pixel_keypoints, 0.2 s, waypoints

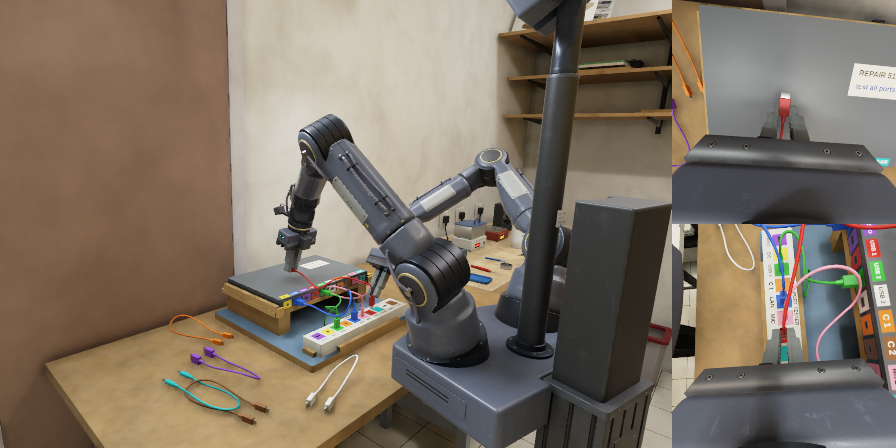R 107 191 1193, -42 87 -25, -73 -16 67, 9. L -131 124 1251, -21 90 37, 68 -13 72, 15. Base. Camera 543, 2 -98 -21

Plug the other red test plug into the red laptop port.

R552545501539604503533601498 L462507500457561496452562504 B500500500
